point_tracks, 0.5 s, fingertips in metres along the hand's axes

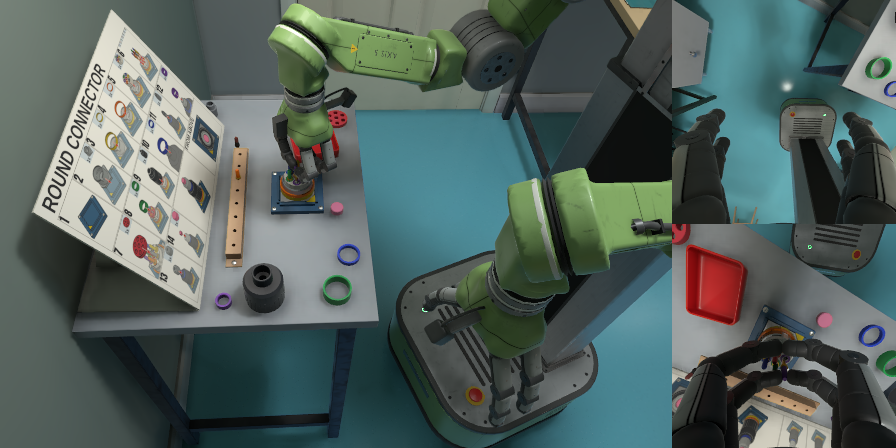R -53 -97 897, -4 58 81, 54 70 -48, 0, tips 18 -8 130, 18 6 130, -18 10 131, -18 -9 131. L 163 148 608, -4 58 81, -40 -75 52, 126, tips 18 74 147, 18 -74 147, -18 -74 147, -18 74 147. Base. Camera 749, 4 -58 -81
0: (303.7, 114.3, 0.800)
1: (301.3, 163.0, 0.902)
2: (307.2, 170.5, 0.892)
3 thumb: (0.018, -0.008, 0.130)
4 index: (0.018, 0.006, 0.130)
5 middle: (-0.018, 0.010, 0.131)
6 ring: (-0.018, -0.009, 0.131)
10: (505.1, 302.6, 0.510)
11: (442.4, 297.8, 0.646)
12: (509.7, 408.4, 0.570)
13 thumb: (0.018, 0.074, 0.147)
14 index: (0.018, -0.074, 0.147)
15 middle: (-0.018, -0.074, 0.147)
16 ring: (-0.018, 0.074, 0.147)
base: (0.000, 0.000, 0.000)

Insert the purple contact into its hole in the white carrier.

0: (303.6, 118.7, 0.805)
1: (301.2, 166.6, 0.907)
2: (307.1, 174.1, 0.897)
3 thumb: (0.018, -0.008, 0.129)
4 index: (0.018, 0.005, 0.129)
5 middle: (-0.018, 0.005, 0.129)
6 ring: (-0.018, -0.005, 0.129)
10: (505.3, 302.4, 0.510)
11: (442.6, 297.7, 0.646)
12: (509.9, 408.2, 0.570)
